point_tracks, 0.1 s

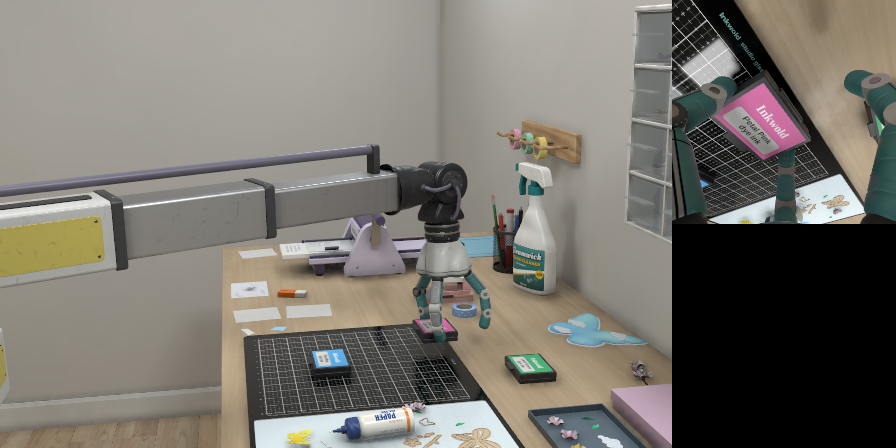R 191 173 1433, 7 98 16, 59 9 -80, 95, tips 0 -54 147, 55 32 147, -41 27 148. Camera 548, -3 -97 -22
0: (442.4, 255.2, 1.413)
1: (423.3, 317.4, 1.479)
2: (470.2, 329.9, 1.387)
3: (0.000, -0.054, 0.147)
4: (0.055, 0.032, 0.147)
5: (-0.041, 0.027, 0.148)

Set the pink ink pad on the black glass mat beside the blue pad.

0: (419.4, 259.5, 1.393)
1: (403.6, 323.3, 1.452)
2: (443.5, 334.6, 1.371)
3: (0.000, -0.042, 0.147)
4: (0.056, 0.032, 0.147)
5: (-0.033, 0.014, 0.146)
